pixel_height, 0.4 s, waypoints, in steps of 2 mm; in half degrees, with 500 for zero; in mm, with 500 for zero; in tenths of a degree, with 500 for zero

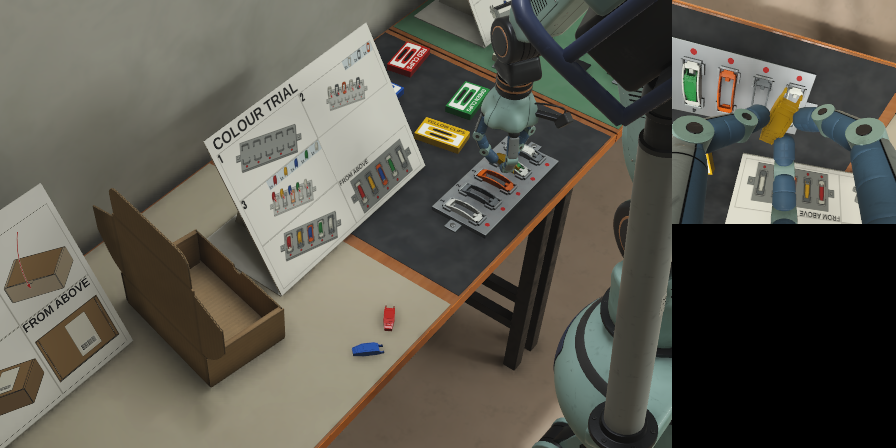R 291 1177 1321, 1 100 0, -81 0 -58, 19, tips 0 -21 146, 14 8 146, -13 8 146. Base. Camera 2131, 0 71 70, 100 0 0

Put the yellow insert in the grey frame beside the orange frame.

R484171445500479500485t500507497i500497500m501495499 B500500500
